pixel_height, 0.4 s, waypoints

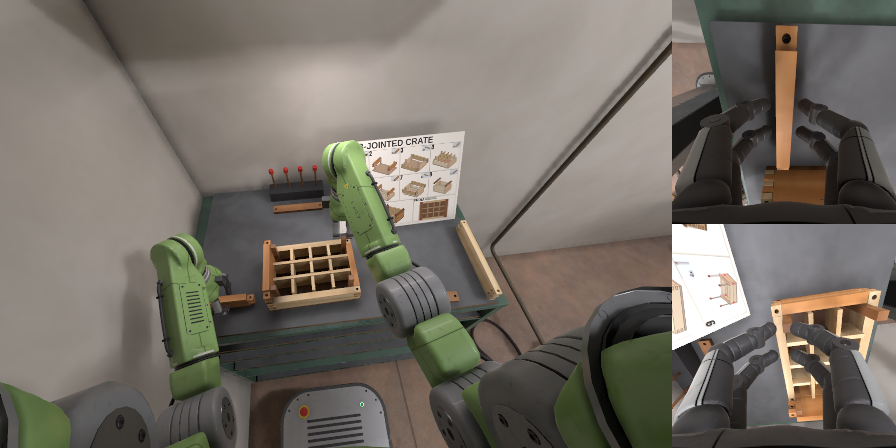R 18 636 442, 0 100 0, 2 0 -100, 14, tips 19 -15 146, 18 15 146, -18 16 147, -18 -15 146. L -323 735 268, 0 100 0, -12 0 99, 30, tips 18 23 147, 18 -23 147, -18 -23 147, -18 23 146. Base. Head -6 54. Camera 791, 0 81 59, 100 0 0

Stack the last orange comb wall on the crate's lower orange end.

R341228155500500500499t500500500i500500500m500500500r500500500 L219299056500500500490t500495500i500505500m500505500r500495500 B500500500 E500500
